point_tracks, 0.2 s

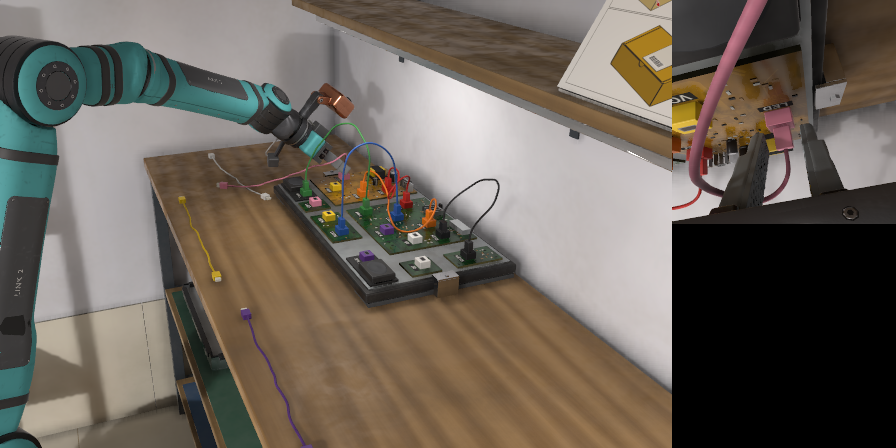R 11 -131 1623, 70 49 52, -36 -39 85, 28. Base. Camera 616, -1 -91 -41
0: (301.3, 135.2, 1.560)
1: (343.8, 168.4, 1.602)
2: (336.0, 161.6, 1.643)
base: (0.000, 0.000, 0.000)

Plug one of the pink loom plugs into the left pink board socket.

0: (301.3, 133.5, 1.559)
1: (344.1, 167.4, 1.599)
2: (335.4, 159.8, 1.644)
